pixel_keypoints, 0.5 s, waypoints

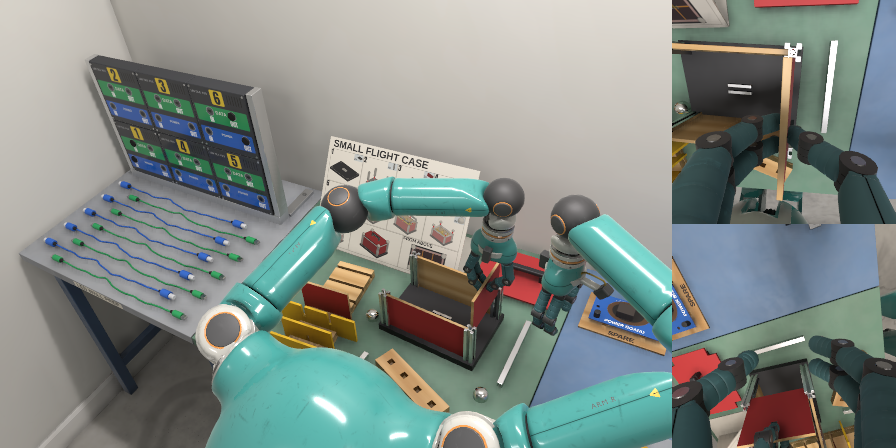R 403 166 1084, 12 75 65, -72 52 -46, 45, tips 0 -32 145, 12 30 147, -12 30 147. L 311 124 1231, 4 73 68, 82 37 -44, 0, tips 0 9 145, 12 -8 146, -12 -8 146. Base. Camera 1124, -12 -75 -65

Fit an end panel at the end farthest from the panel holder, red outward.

R727565500t500500500i500500500m500500500 L655556532t500476486i500519490m500519490
